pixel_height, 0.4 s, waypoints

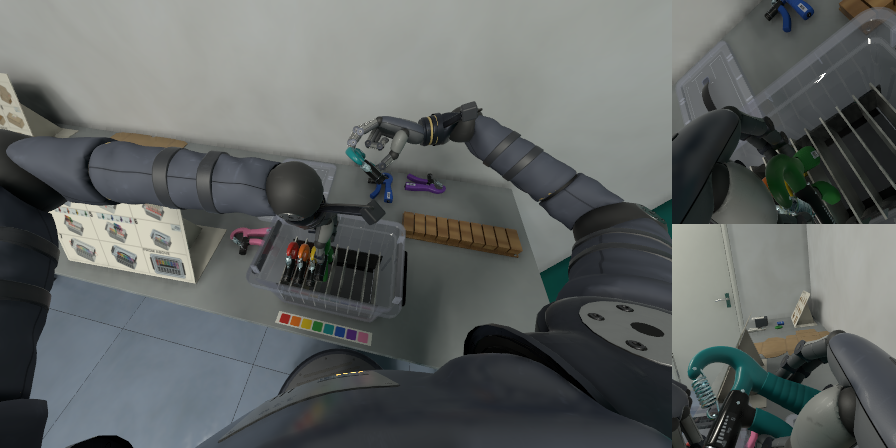R 61 315 410, -68 56 -46, -72 -42 55, 50, tips 15 13 124, 23 78 125, 7 79 125, -10 43 56, -22 42 51. L -25 418 247, -5 97 -24, -21 -25 -95, 52, tips 15 -11 124, 24 -77 126, 6 -79 126, -10 -43 56, -22 -42 51. Base. Camera 621, 0 81 59, 100 0 0

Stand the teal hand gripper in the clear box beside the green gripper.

R363157307500500500485t501520497i499491499m500489497r500499500l500500500 L325252165499501501485t501479497i498510498m501512497r500500500l500500500 B500500500
